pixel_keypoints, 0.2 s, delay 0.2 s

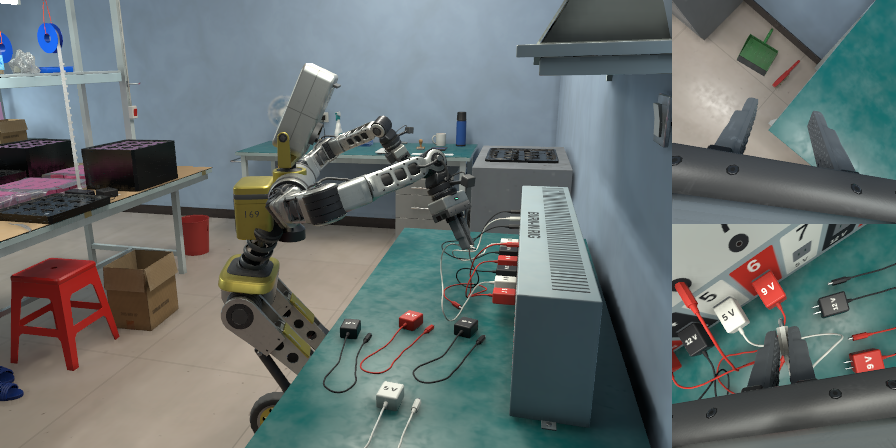R 310 46 1378, 40 91 -6, -61 22 -76, 11. L 276 -185 2118, 56 76 32, 19 26 -95, 54. Base. Camera 605, -3 -96 -27

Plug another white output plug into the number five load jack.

R621443550642504558642507563 L557384500 B500500500
